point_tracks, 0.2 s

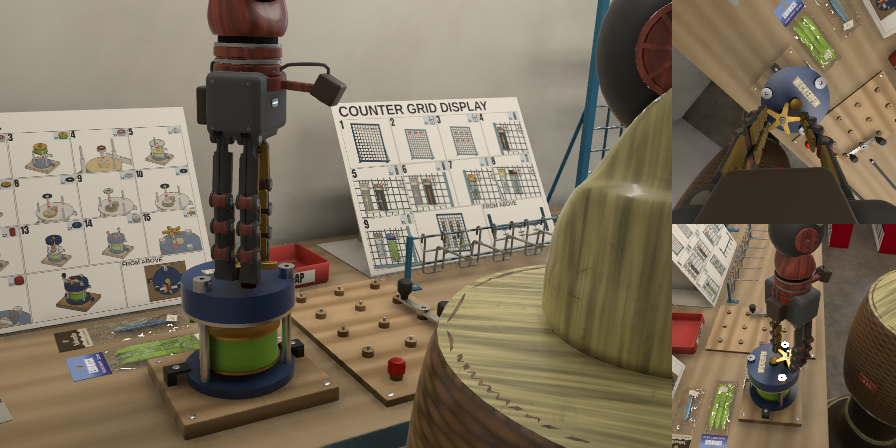R -88 28 685, -3 96 27, 22 -26 94, 52. Camera 385, 2 -96 -28
0: (247.6, 131.8, 0.652)
1: (235.6, 261.2, 0.651)
2: (259.7, 240.2, 0.718)

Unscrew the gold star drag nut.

0: (246.4, 132.3, 0.652)
1: (252.1, 260.8, 0.655)
2: (243.8, 241.2, 0.715)
